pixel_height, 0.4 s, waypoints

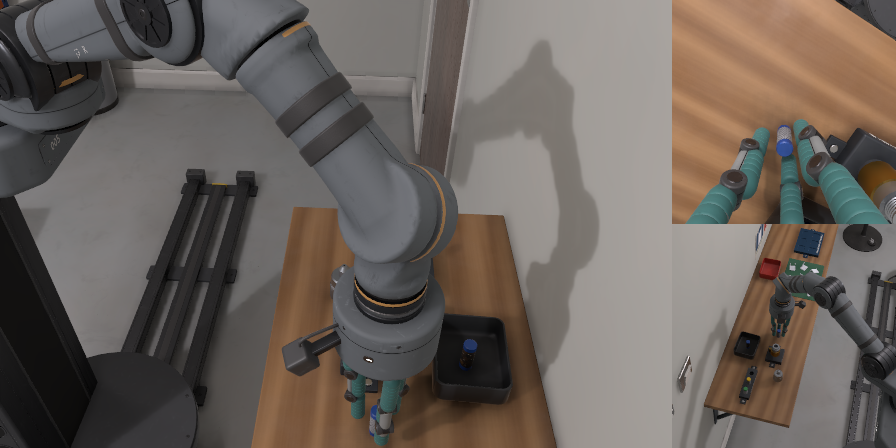R 48 600 362, 0 100 1, -92 0 38, 30. Camera 637, 0 66 75, 100 0 0

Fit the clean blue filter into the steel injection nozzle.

R377413037500500500481
